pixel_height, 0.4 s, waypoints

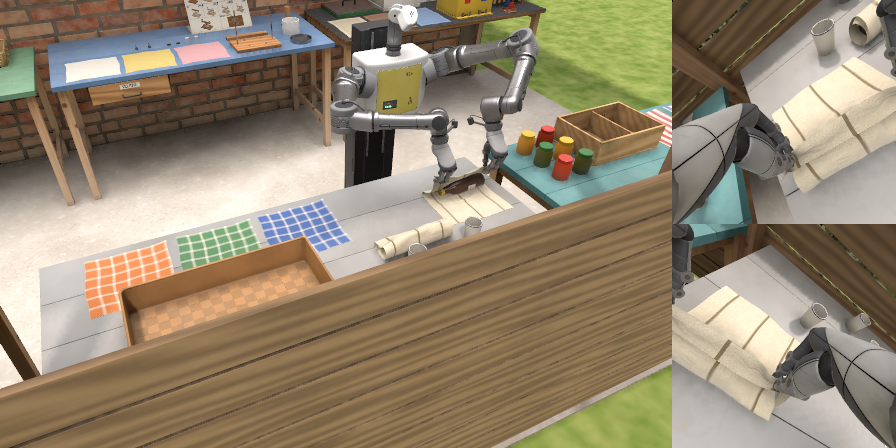R 401 1088 1644, -11 97 24, 41 26 -88, 0, tips 18 45 135, 26 56 136, 5 55 135, -11 51 131. L 591 1088 1731, -11 97 23, -41 -25 88, 0, tips 18 -45 134, 24 -59 134, 8 -56 136, -11 -52 132. Base. Camera 1188, 0 62 78, 100 0 0

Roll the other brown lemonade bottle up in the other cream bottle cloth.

R444184088505500502500t504535481i494478489m500491495r500500500 L490171090505500502500t504468483i498516493m498512494 B500500500
